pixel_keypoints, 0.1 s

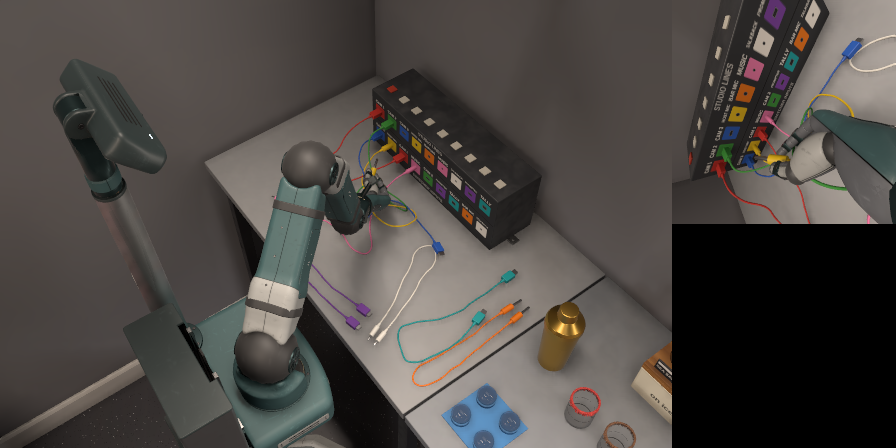R 92 -123 1832, -11 -73 67, 69 43 58, 1, tips 15 36 124, 16 61 126, 6 44 64. Base. Camera 1497, -6 -62 -78

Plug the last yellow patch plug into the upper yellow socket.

R538470502540413500542419498t501511497i502488497m500501498 B500500500
